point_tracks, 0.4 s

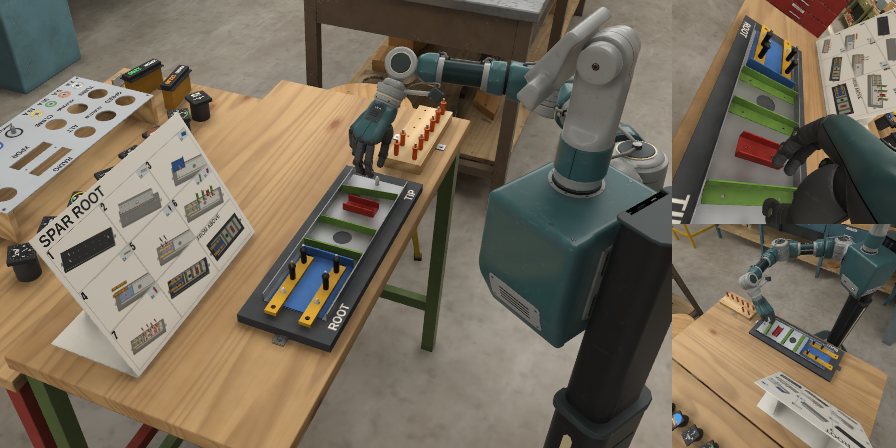R 82 -125 1575, -1 80 60, -64 46 -62, 30, tips 15 24 124, 24 69 126, 6 69 125, -10 40 66, -21 39 59. Base. Camera 1013, 0 -77 -64
0: (375.6, 116.7, 1.502)
1: (379.9, 160.9, 1.591)
2: (365.8, 170.3, 1.559)
3: (0.015, 0.024, 0.124)
4: (0.024, 0.069, 0.126)
5: (0.006, 0.069, 0.125)
6: (-0.010, 0.040, 0.066)
7: (-0.021, 0.039, 0.059)
base: (0.000, 0.000, 0.000)

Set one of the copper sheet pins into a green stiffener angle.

0: (392.5, 93.0, 1.563)
1: (395.7, 138.9, 1.644)
2: (380.6, 142.5, 1.629)
3: (0.016, 0.033, 0.123)
4: (0.024, 0.063, 0.124)
5: (0.006, 0.064, 0.124)
6: (-0.010, 0.040, 0.065)
7: (-0.021, 0.038, 0.059)
base: (0.000, 0.000, 0.001)
